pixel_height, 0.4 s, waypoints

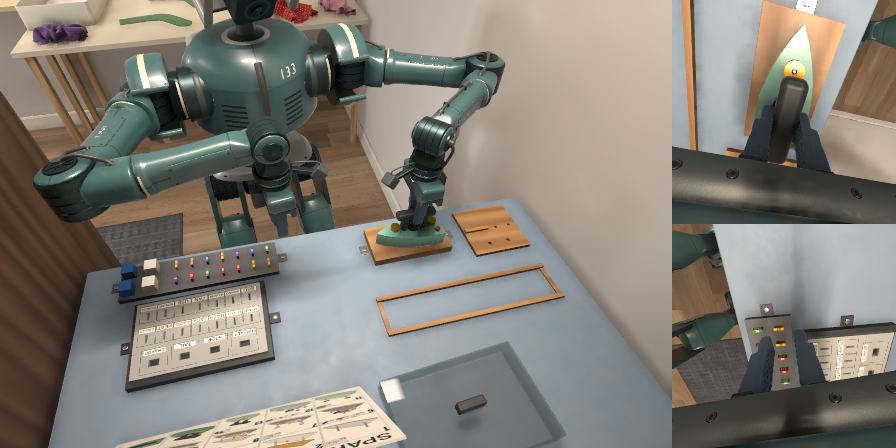R -113 592 528, -1 100 0, 35 1 -94, 23. L 178 642 607, 0 100 -1, -23 1 97, 23. Base. Camera 743, 0 74 67, 100 0 0

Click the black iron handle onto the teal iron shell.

R280224152 L414216092500500501477 B500500500
